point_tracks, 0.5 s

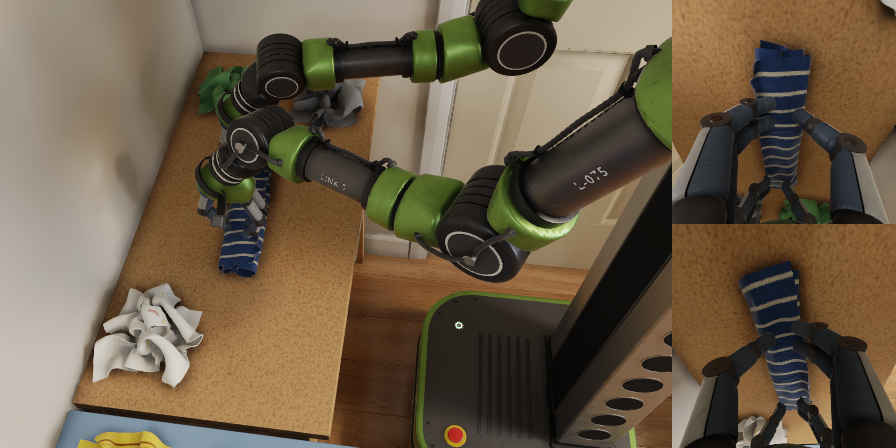R -146 -114 1157, 3 57 82, 99 10 -10, 18, tips 0 -18 146, 12 17 146, -12 17 146. L -165 2 1079, 3 57 82, -99 -10 10, 18, tips 0 18 145, 12 -17 146, -12 -17 146. Base. Camera 1697, -3 -57 -82
0: (243.8, 111.7, 1.058)
1: (243.2, 158.5, 1.159)
2: (263.8, 160.4, 1.155)
3: (0.000, -0.018, 0.146)
4: (0.012, 0.017, 0.146)
5: (-0.012, 0.017, 0.146)
10: (223.8, 178.6, 0.981)
11: (224.8, 222.8, 1.081)
12: (247.1, 225.0, 1.077)
13: (0.000, 0.018, 0.145)
14: (0.012, -0.017, 0.146)
15: (-0.012, -0.017, 0.146)
base: (0.000, 0.000, 0.000)

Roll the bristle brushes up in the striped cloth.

0: (257.7, 116.9, 1.063)
1: (256.2, 163.1, 1.163)
2: (276.5, 164.9, 1.159)
4: (0.012, 0.017, 0.147)
5: (-0.012, 0.016, 0.146)
10: (239.3, 183.5, 0.985)
11: (238.8, 227.1, 1.086)
12: (261.5, 229.3, 1.082)
14: (0.012, -0.017, 0.147)
